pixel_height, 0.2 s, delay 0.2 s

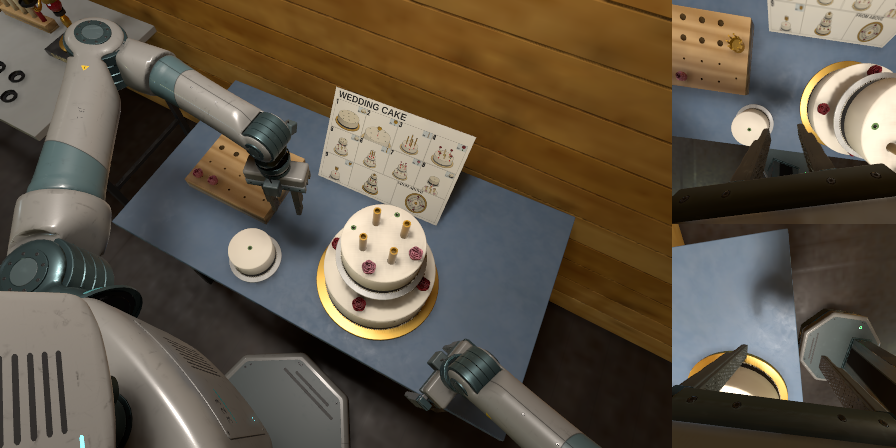R 182 964 94, -10 99 10, -69 0 -72, 128. L -145 825 457, 0 100 0, 98 0 -21, 48. Base. Camera 1116, -3 90 44, 100 3 0

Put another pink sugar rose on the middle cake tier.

R429372152500500500500 L259194236501484500500 B500500500
